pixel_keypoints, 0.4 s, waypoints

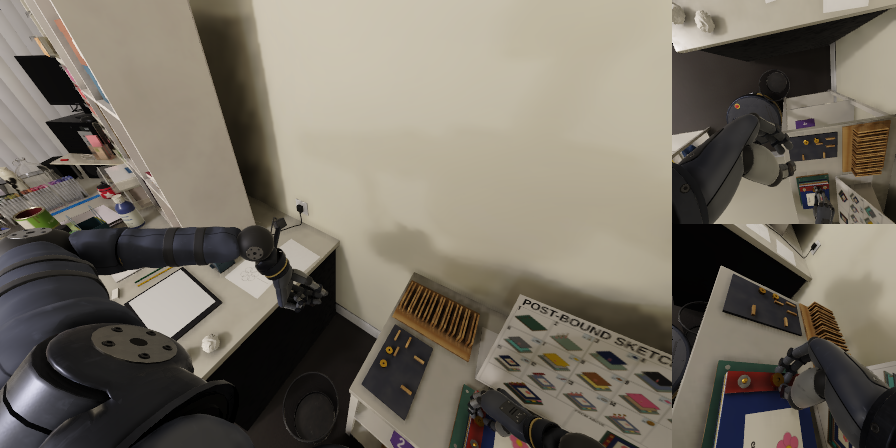R 370 497 571, 0 77 64, -45 -57 69, 5, tips 6 38 122, 24 61 125, 6 54 124, -10 43 56, -22 42 51. L -42 181 572, 87 44 24, 48 -64 -60, 17, tips 15 -31 125, 24 -62 126, 6 -63 125, -10 -40 66, -21 -39 60. Base. Camera 810, 0 -77 -64

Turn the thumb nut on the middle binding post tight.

R664775496644798500640785492t509498501i500499500m500501501r500499504l501499503 L438577498485600502479608494t501499499i500500500m500500500r500500500l500500500 B500500500
